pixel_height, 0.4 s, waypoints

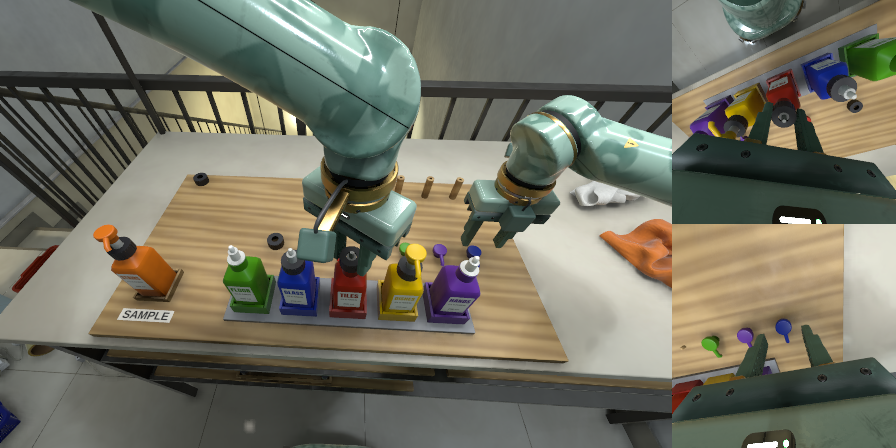R 267 394 293, 0 100 0, 100 0 -7, 48. L 21 302 196, 0 100 0, -78 0 62, 31. Base. Head 2 50. Camera 465, 0 77 64, 100 0 0

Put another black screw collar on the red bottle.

R482238071 L351258158500399499491 B500500500
